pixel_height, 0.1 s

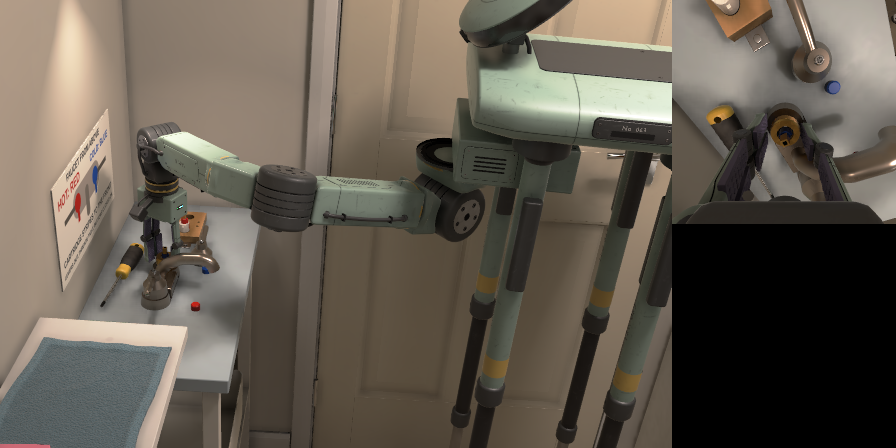R -289 907 1449, 0 100 0, 88 0 -48, 42. Camera 954, 3 49 87, 100 -6 0

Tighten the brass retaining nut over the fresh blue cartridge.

R163253047500447500500
